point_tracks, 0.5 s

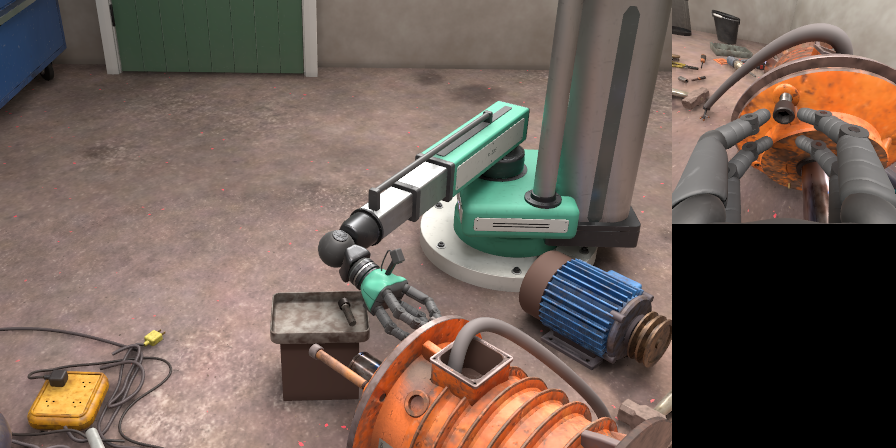R 165 193 1450, 67 58 -46, -63 11 -77, 29, tips 18 -22 146, 18 23 146, -18 21 146, -18 -22 146. Camera 1184, -1 -86 -51
0: (379.9, 287.9, 1.506)
1: (432.8, 326.2, 1.469)
2: (418.1, 332.0, 1.432)
3: (0.018, -0.022, 0.146)
4: (0.018, 0.023, 0.146)
5: (-0.018, 0.021, 0.146)
6: (-0.018, -0.022, 0.146)

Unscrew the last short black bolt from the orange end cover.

0: (384.7, 285.4, 1.511)
1: (439.9, 317.7, 1.463)
2: (421.2, 334.7, 1.448)
5: (-0.018, 0.030, 0.149)
